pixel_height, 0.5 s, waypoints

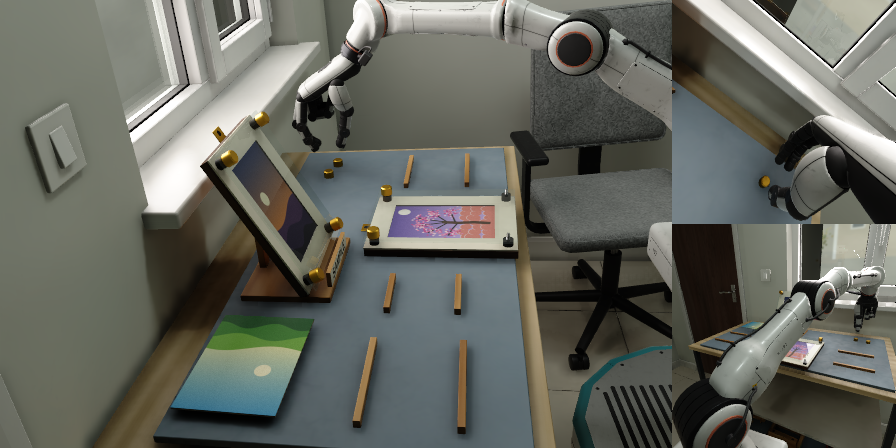R -74 531 1417, 2 100 0, -99 2 16, 36, tips 21 38 177, 34 95 178, 9 95 178, -14 57 93, -30 56 85. Base. Camera 632, -5 47 88, 99 10 0

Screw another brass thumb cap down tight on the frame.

R326142089500493500501t500500500i500500500m500500500r500500500l500500500 B500500500
